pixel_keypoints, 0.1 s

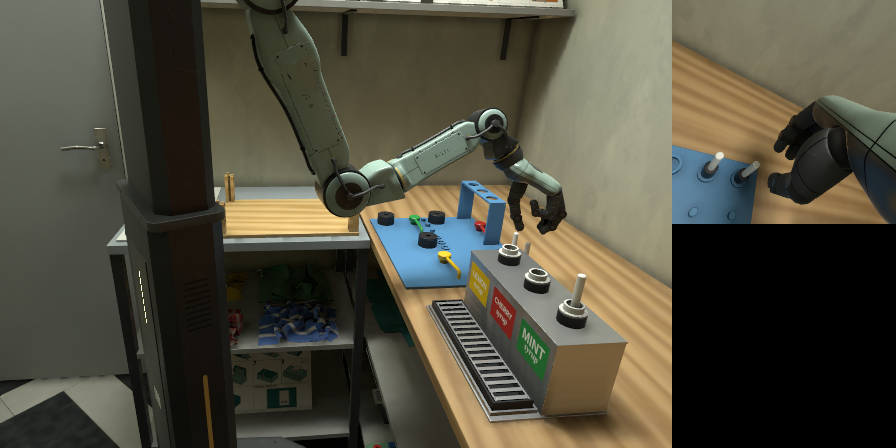R 453 1 1076, 2 93 36, 98 5 -19, 30, tips 19 31 148, 31 80 150, 8 81 150, -13 48 80. Base. Camera 533, 3 -93 -37

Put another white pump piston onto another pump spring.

R698432521681505520703506520t500499500i500501499m500500500r500500500 B500500500
